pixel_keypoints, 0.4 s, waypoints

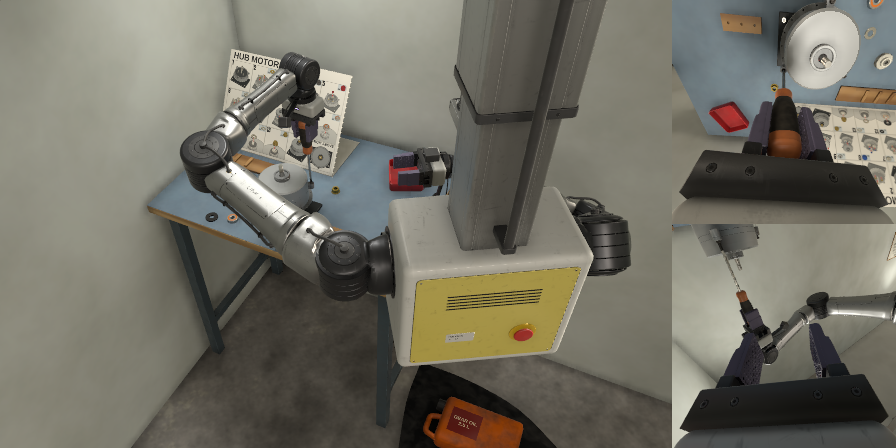R 160 -135 1445, -99 10 -4, 10 69 -72, 56. L -77 -232 1476, 4 72 69, -84 -35 42, 29. Base. Camera 1922, -4 -72 -69

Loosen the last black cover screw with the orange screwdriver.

R610411500560404500566432500 L466302501462367491478360511 B500500500
